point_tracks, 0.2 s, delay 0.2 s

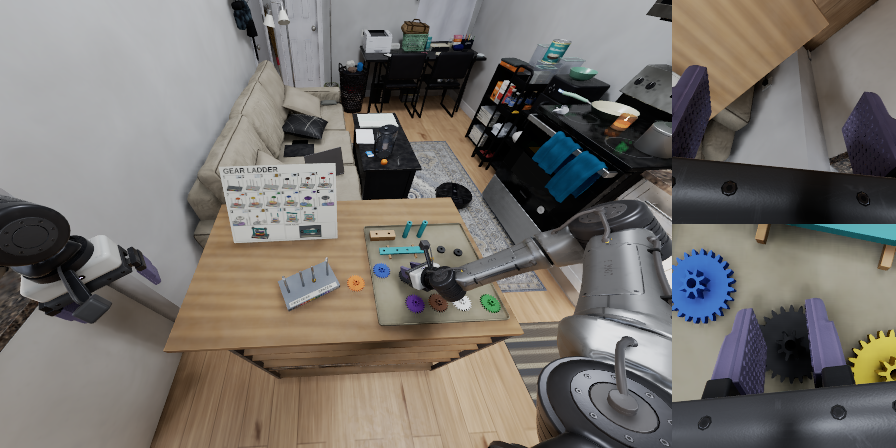R 256 160 783, -30 -3 95, 91 -33 27, 30. L -378 117 390, 0 64 77, -77 49 -41, 94. Base. Head -40 50. Camera 750, 0 -64 -77
0: (432.8, 277.8, 0.669)
1: (402.4, 271.5, 0.776)
2: (414.1, 266.0, 0.790)
10: (51.4, 253.2, 0.298)
11: (77.6, 311.8, 0.367)
12: (154.2, 271.4, 0.414)
base: (0.000, 0.000, 0.000)
head: (-0.697, 0.872)

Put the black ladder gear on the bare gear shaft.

0: (431.8, 279.7, 0.678)
1: (401.8, 273.2, 0.785)
2: (413.5, 267.8, 0.799)
10: (51.3, 253.3, 0.298)
11: (77.5, 311.9, 0.367)
12: (154.1, 271.4, 0.414)
head: (-0.696, 0.872)
